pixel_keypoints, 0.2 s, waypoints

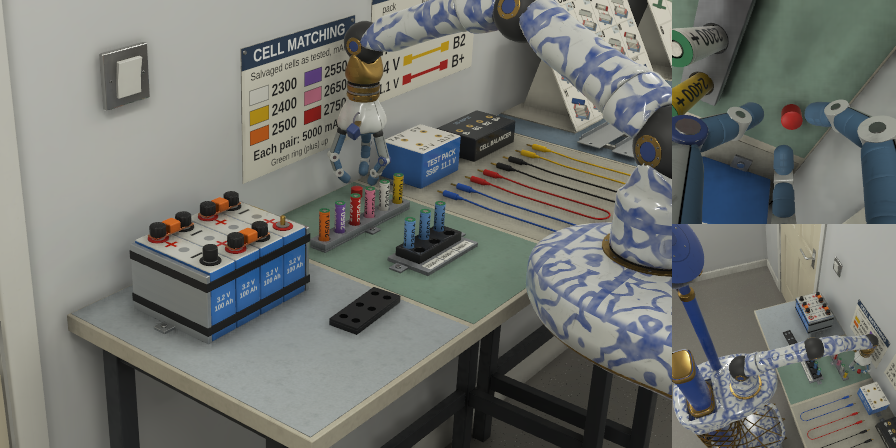R 46 -94 2085, -2 91 42, -75 -29 59, 39, tips 0 -27 147, 24 14 147, -24 13 147. Base. Camera 853, 2 -90 -43

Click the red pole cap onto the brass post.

R525334499536431499510418501t500500500i500500500m500500500 B500500500
